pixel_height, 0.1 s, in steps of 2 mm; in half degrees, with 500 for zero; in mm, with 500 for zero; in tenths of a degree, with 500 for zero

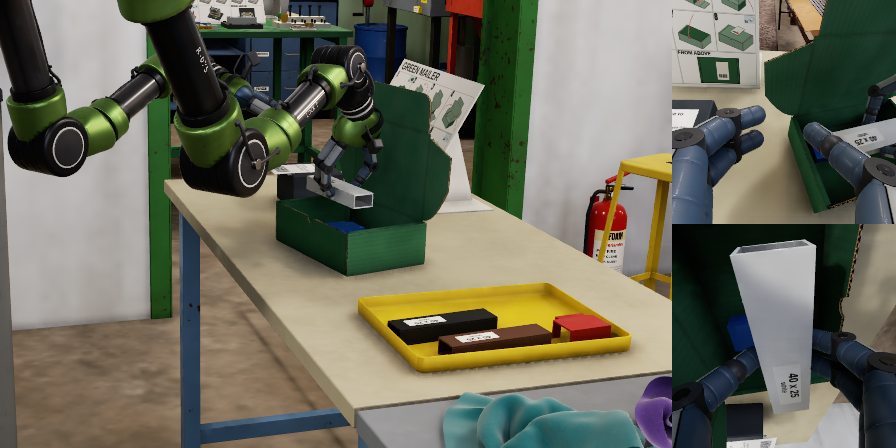R 23 463 1943, -22 96 18, -84 -9 -53, 35, tips 0 -26 145, 12 26 147, -12 27 146. L -79 374 2082, 86 47 20, 23 -1 -97, 32, tips 0 25 145, 12 -23 146, -12 -24 147. Base. Camera 1384, 1 26 96, 100 -3 0

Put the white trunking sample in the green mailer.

R336202446492501512485t500511497i500491498m500492498 L287120505500500500501t500500499i500500500m500500500 B500500500
